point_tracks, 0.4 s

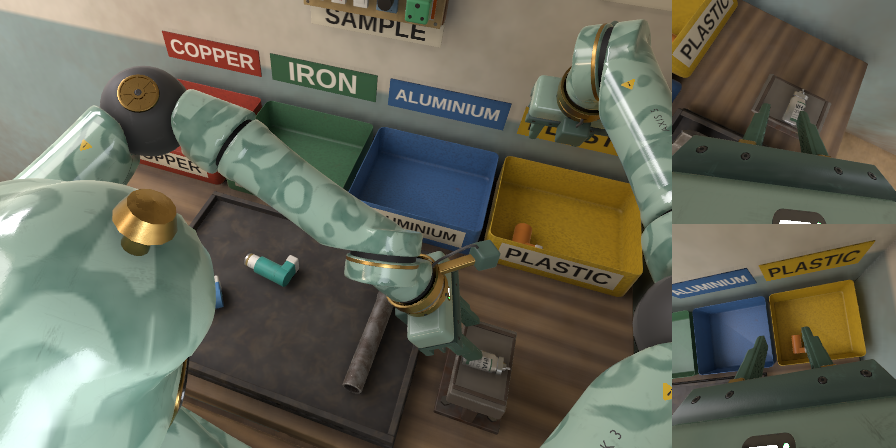R 318 -131 720, 15 18 97, 96 22 -19, 49. L 175 146 652, 60 54 58, -10 78 -62, 38. Base. Camera 711, 0 -65 -76
0: (582.8, 97.4, 0.603)
1: (530.9, 128.2, 0.726)
2: (580.4, 137.0, 0.713)
10: (423.3, 291.8, 0.582)
11: (470.4, 355.5, 0.634)
12: (467.7, 314.5, 0.670)
base: (0.000, 0.000, 0.000)

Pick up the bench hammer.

0: (583.0, 97.1, 0.603)
1: (531.0, 127.9, 0.726)
2: (580.5, 136.7, 0.713)
10: (386.7, 288.0, 0.601)
11: (444.6, 332.9, 0.663)
12: (431.3, 292.8, 0.699)
